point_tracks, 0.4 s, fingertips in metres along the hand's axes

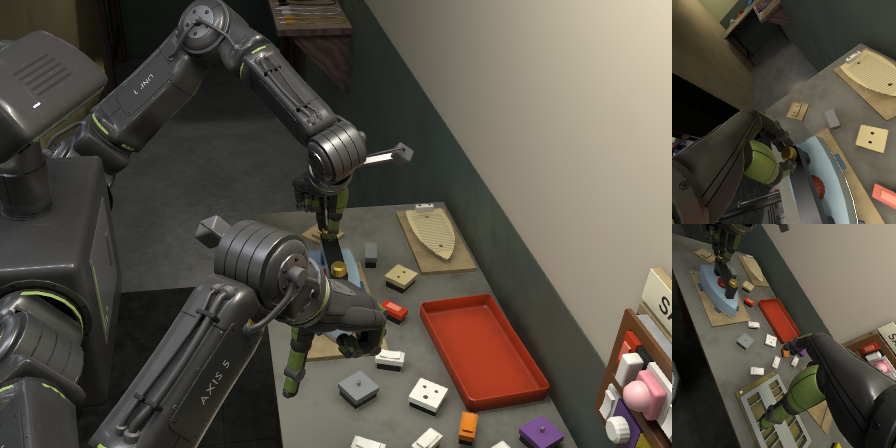R -5 152 807, -3 83 55, 72 -37 59, 96, tips 15 -12 123, 23 106 124, 6 106 125, -10 40 66, -21 39 60. L -11 6 1184, -1 84 55, 23 53 -81, 16, tips 15 -30 124, 23 -61 125, 7 -61 125, -10 -43 56, -22 -42 51. Base. Camera 782, 3 -84 -55
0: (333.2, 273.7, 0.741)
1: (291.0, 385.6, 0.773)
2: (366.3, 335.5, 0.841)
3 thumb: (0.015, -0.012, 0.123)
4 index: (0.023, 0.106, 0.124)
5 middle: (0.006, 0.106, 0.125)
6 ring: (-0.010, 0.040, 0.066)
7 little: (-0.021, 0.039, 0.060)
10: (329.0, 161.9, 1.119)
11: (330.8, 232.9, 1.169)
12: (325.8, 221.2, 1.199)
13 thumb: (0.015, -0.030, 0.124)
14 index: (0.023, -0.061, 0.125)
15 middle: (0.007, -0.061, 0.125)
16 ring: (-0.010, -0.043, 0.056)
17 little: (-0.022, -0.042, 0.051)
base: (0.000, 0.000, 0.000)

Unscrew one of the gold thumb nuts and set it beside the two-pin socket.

0: (333.5, 273.5, 0.741)
1: (291.2, 385.3, 0.773)
2: (366.5, 335.2, 0.842)
5 middle: (0.005, 0.106, 0.125)
6 ring: (-0.010, 0.040, 0.067)
10: (330.1, 161.9, 1.118)
11: (332.7, 229.6, 1.177)
12: (323.9, 224.4, 1.190)
13 thumb: (0.017, -0.045, 0.119)
14 index: (0.022, -0.053, 0.123)
15 middle: (0.006, -0.055, 0.123)
16 ring: (-0.010, -0.044, 0.056)
